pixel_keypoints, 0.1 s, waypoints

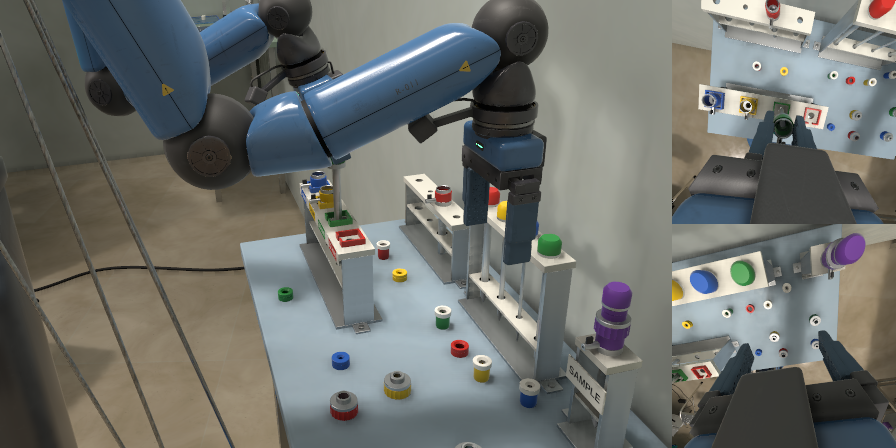R 183 9 748, 4 90 43, 24 41 -88, 94. L 2 -115 1014, 33 82 47, 24 40 -88, 29. Base. Camera 584, -4 -90 -43

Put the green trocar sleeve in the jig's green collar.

L474286501502394514498388489 B500500500
